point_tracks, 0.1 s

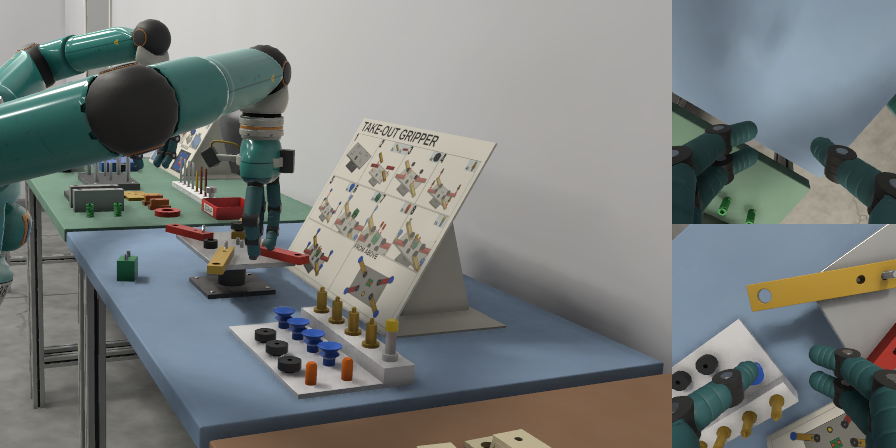R -108 26 1191, -4 98 20, 12 -20 97, 40, tips 0 -29 145, 12 28 147, -12 28 146. L -363 -124 1677, -5 98 19, -56 13 -82, 41, tips 0 30 145, 12 -29 146, -12 -29 146. Base. Camera 1217, 5 -98 -19
0: (259.8, 156.2, 1.166)
1: (252.9, 246.7, 1.162)
2: (262.0, 237.4, 1.220)
3: (0.000, -0.029, 0.145)
4: (0.012, 0.028, 0.147)
5: (-0.012, 0.028, 0.146)
10: (150.3, 97.8, 1.655)
11: (137.9, 160.7, 1.652)
12: (161.1, 158.5, 1.702)
13: (0.000, 0.030, 0.145)
14: (0.012, -0.029, 0.146)
15: (-0.012, -0.029, 0.146)
base: (0.000, 0.000, 0.000)

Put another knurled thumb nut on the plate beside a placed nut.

0: (262.4, 162.9, 1.143)
1: (261.4, 255.6, 1.138)
2: (258.0, 245.2, 1.196)
3: (0.000, -0.028, 0.146)
4: (0.012, 0.027, 0.146)
10: (150.4, 97.8, 1.655)
11: (138.0, 160.7, 1.653)
12: (161.2, 158.5, 1.702)
13: (0.000, 0.029, 0.146)
15: (-0.012, -0.028, 0.147)
